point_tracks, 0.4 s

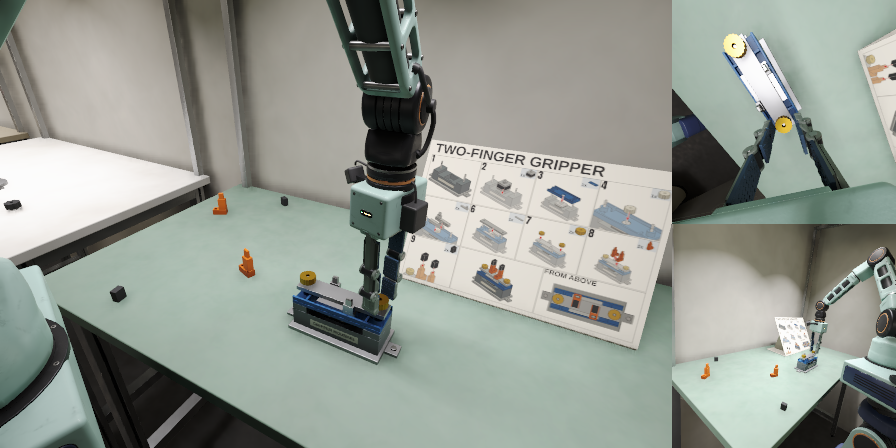R 69 105 548, -1 88 47, 68 -34 65, 36. Base. Camera 460, 1 -88 -47
0: (385.6, 222.6, 0.492)
1: (368.3, 300.0, 0.530)
2: (390.0, 283.3, 0.566)
base: (0.000, 0.000, 0.000)

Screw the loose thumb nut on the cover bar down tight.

0: (385.9, 222.8, 0.492)
1: (373.0, 297.3, 0.536)
2: (386.2, 286.2, 0.560)
